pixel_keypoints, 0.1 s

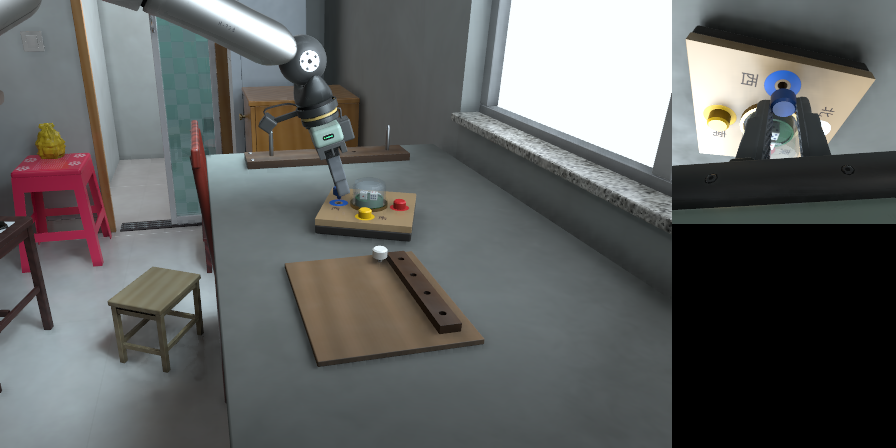R 9 -68 973, 28 86 42, -16 -39 91, 20. Base. Camera 383, 1 -92 -39

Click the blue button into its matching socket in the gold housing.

R484348501506447506502439497
